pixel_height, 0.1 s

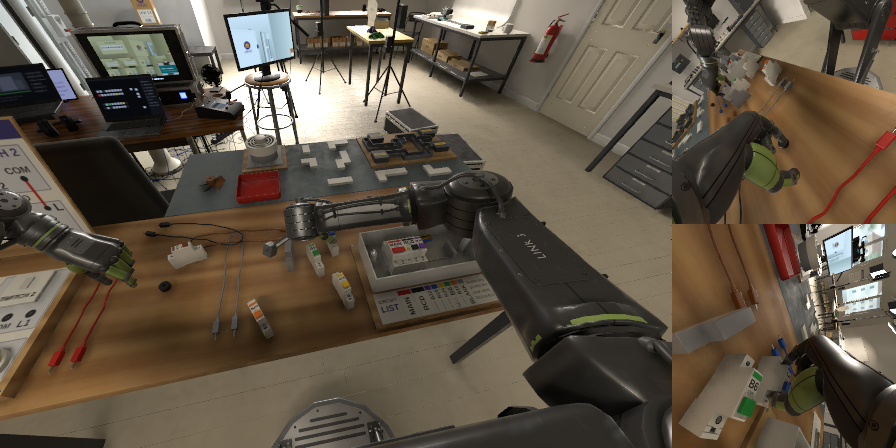R -19 502 442, 48 86 18, -36 0 93, 25, tips 15 19 124, 16 73 125, 6 45 63, -10 42 56, -22 42 51. L -491 487 279, -1 100 0, -100 -1 9, 28, tips 15 -17 124, 15 -77 125, 6 -44 74, -10 -40 66, -21 -39 60. Camera 562, 0 73 69, 100 0 0

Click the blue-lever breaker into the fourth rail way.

R328228074500500500485t502524494i503476493m500500500r499502499l500499500 L118281076500500500501t500500500i500500500m500500500r500500500l500500500
